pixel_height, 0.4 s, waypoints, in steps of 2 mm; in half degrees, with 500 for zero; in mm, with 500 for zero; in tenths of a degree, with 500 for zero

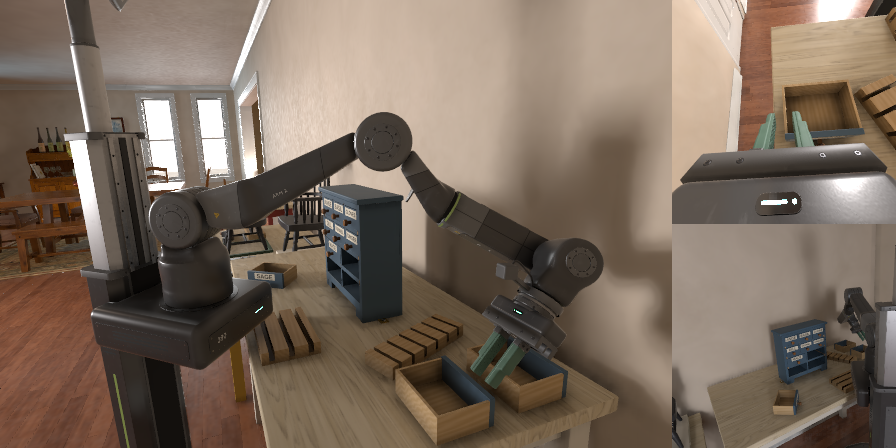R 225 368 520, -65 73 -22, -33 0 95, 24. Base. Camera 1252, -1 21 98, 100 4 0

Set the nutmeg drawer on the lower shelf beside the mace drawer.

R472411410500500500500
